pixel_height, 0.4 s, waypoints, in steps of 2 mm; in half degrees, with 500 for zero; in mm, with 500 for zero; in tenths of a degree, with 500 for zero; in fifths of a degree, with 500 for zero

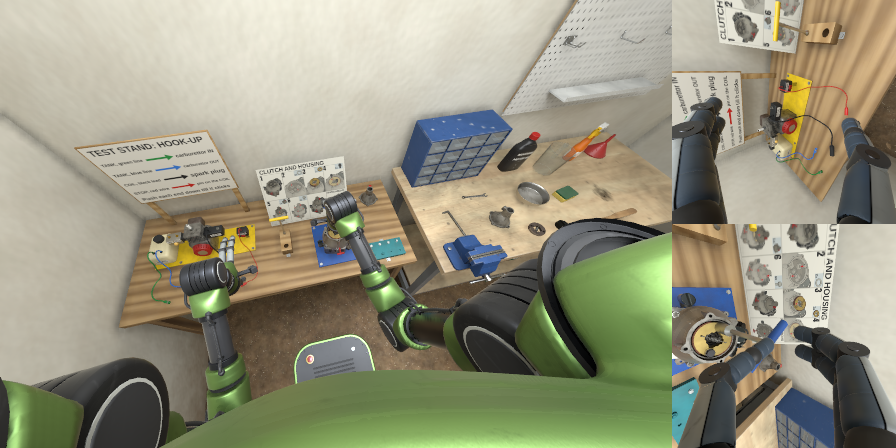R -32 699 500, -26 60 76, -19 -80 57, 22, tips 0 -20 145, 12 19 147, -12 19 146. L -328 686 286, -21 64 74, 18 77 -62, 126, tips 0 75 145, 12 -74 147, -12 -74 147. Base. Head -12 58. Camera 1834, 0 85 53, 100 0 0

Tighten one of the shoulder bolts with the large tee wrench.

R331208567501382501499t500500500i500500500m500500500 L235259573500500500500 B500500500
